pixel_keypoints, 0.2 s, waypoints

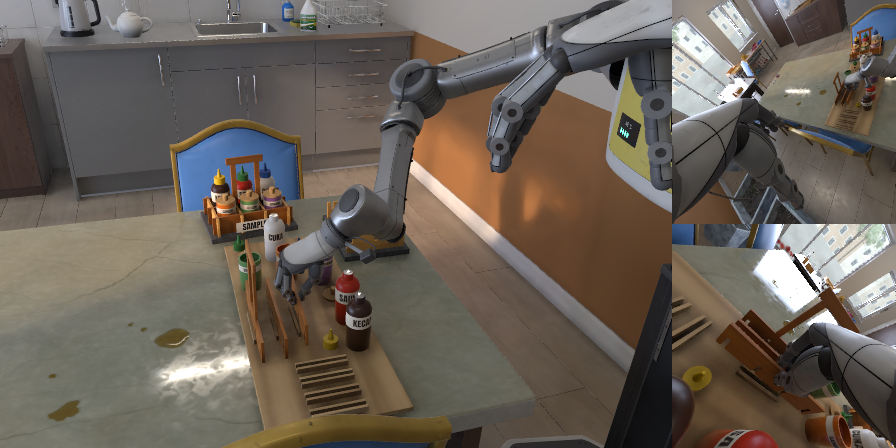R -78 145 1182, -13 77 62, -96 6 -27, 0, tips 18 44 134, 26 60 135, 7 59 135, -11 45 62. L 203 -53 477, -1 88 47, 94 17 -30, 104, tips 9 10 133, 25 -112 135, 7 -113 135, -11 -113 131. Base. Camera 763, 1 -88 -47

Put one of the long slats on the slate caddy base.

R467540500466604500456605500t508550466i494474485m497474483r500501498 L777173501 B500500500
